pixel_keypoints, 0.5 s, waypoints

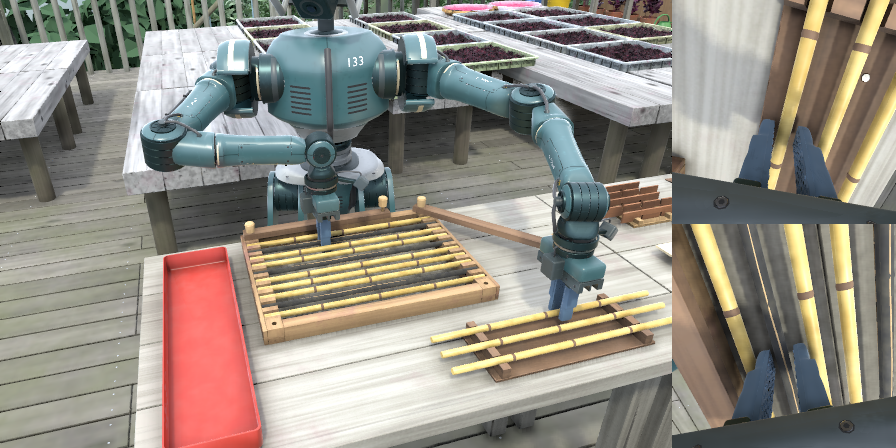R -26 34 1179, 3 88 47, 26 45 -85, 19. L 394 149 948, 3 88 47, 27 45 -85, 19. Base. Camera 1429, -2 -88 -48

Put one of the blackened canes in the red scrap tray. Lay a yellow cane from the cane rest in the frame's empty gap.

R485447499486518492488524506 L734536499726628508718618491 B500500500
